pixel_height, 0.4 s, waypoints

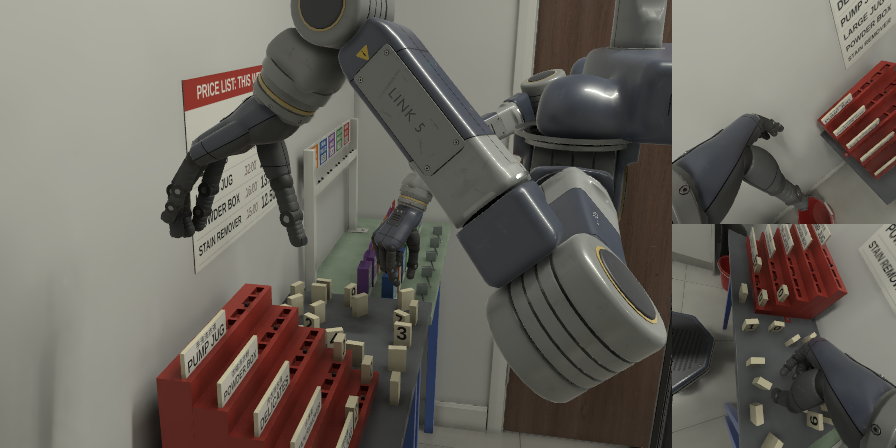R 132 485 1219, 14 99 10, -77 17 -61, 11, tips 15 28 125, 15 65 125, 6 43 74, -10 40 66, -21 40 59. L -92 198 629, 0 100 0, 92 0 -39, 96, tips 15 12 123, 21 -106 124, 4 -106 125, -13 -107 122, -28 -104 102. Base. Camera 610, 0 30 96, 100 0 0

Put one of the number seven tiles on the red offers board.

R401307056501498500499t500500500i500500500m500500500r500500500l501500499 L242227412 B500500500
